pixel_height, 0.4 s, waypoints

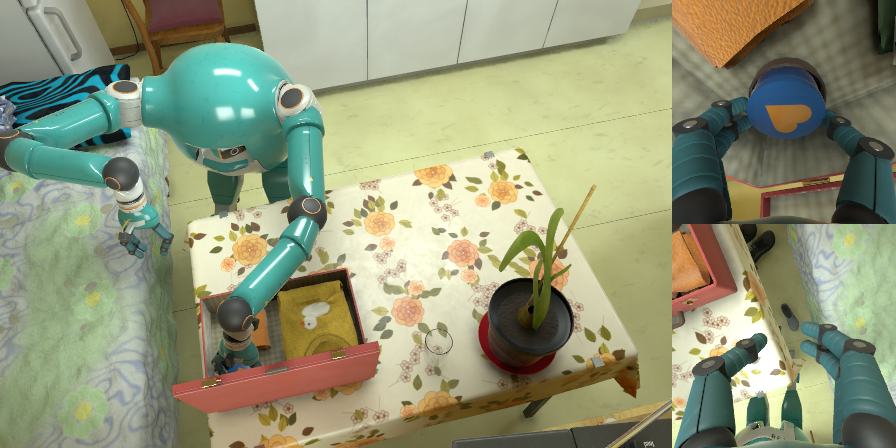R -500 1112 667, -1 98 -22, -100 1 8, 37, tips 0 -28 146, 12 26 147, -12 26 147. L -283 1245 398, -11 97 -23, 91 0 -41, 77, tips 0 50 145, 12 -45 146, -12 -43 147. Base. Camera 1290, -4 84 55, 100 5 0

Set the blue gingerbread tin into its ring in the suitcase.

R151249179500500500501t500500500i500500500m500500500 L241374056500500500515t500506500i500492500m500489500 B500500500
